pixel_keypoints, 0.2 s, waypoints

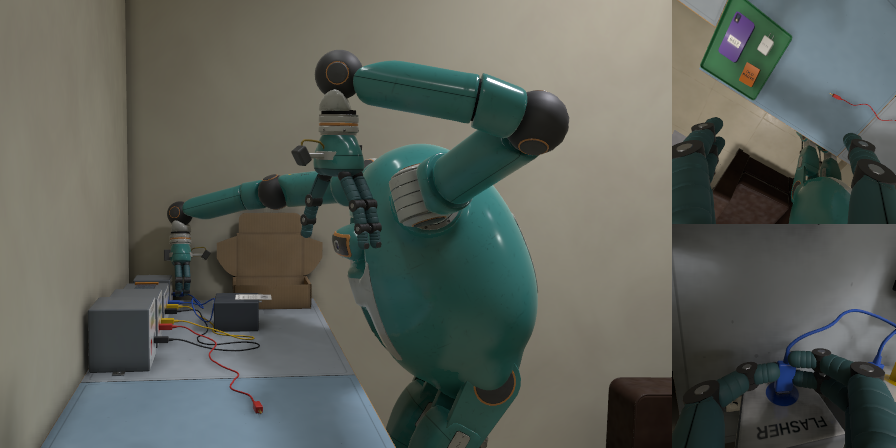R -433 203 2145, 4 99 -14, 30 -15 -94, 8, tips 0 -12 128, 12 12 130, -12 14 132. L 1 14 1152, -2 99 11, -63 -9 77, 126, tips 0 75 145, 12 -74 147, -12 -74 147. Base. Camera 1224, 1 -99 -10

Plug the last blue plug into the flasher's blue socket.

R347543501347607499348606503t500521485i500481488m500478485 L502393500472505500533520500
